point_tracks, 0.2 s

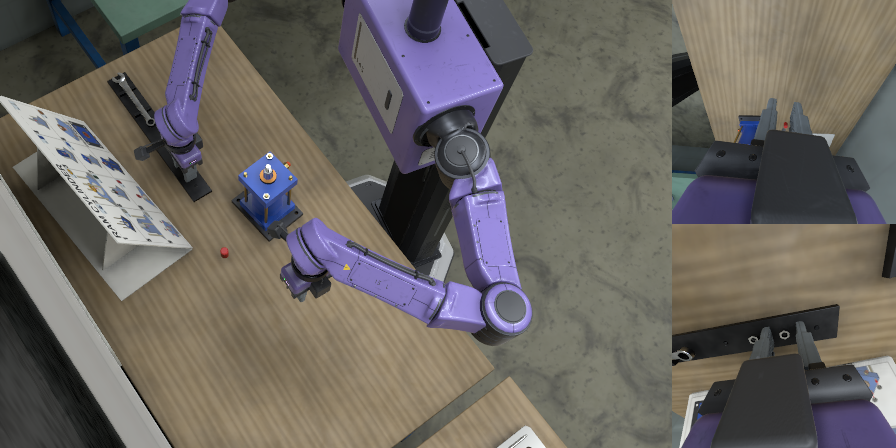R -348 -128 1856, -8 41 91, 58 76 -29, 34. L -55 123 1509, -9 41 91, -83 47 -30, 22. Base. Camera 1688, 9 -41 -91
0: (179.6, 141.8, 1.747)
1: (178.1, 159.1, 1.864)
2: (190.5, 176.4, 1.848)
10: (309.6, 265.0, 1.400)
11: (296.2, 293.8, 1.503)
12: (315.1, 282.7, 1.515)
base: (0.000, 0.000, 0.000)

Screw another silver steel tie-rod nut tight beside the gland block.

0: (179.6, 141.8, 1.747)
1: (182.0, 164.5, 1.859)
2: (186.6, 170.9, 1.853)
10: (309.6, 265.1, 1.400)
11: (296.2, 293.9, 1.503)
12: (315.1, 282.8, 1.515)
